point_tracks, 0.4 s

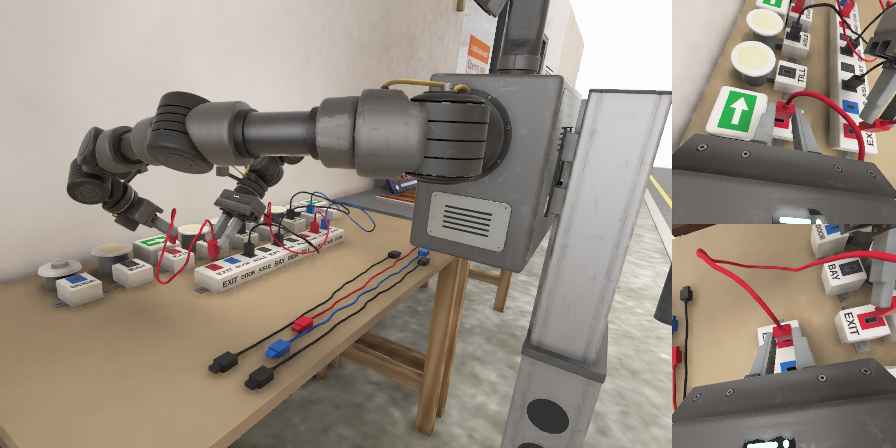R -264 38 877, -44 83 -34, -82 -22 53, 23. L -398 13 928, 39 47 79, 82 22 -53, 23. Base. Camera 400, 7 -96 -28
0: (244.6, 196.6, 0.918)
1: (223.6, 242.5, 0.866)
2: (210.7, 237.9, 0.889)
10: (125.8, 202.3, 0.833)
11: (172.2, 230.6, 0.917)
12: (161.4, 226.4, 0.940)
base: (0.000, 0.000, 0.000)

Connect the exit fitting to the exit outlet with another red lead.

0: (244.8, 206.8, 0.923)
1: (220.4, 251.6, 0.877)
2: (214.4, 249.4, 0.888)
10: (127.0, 213.7, 0.841)
11: (170.1, 239.0, 0.931)
12: (165.0, 237.0, 0.942)
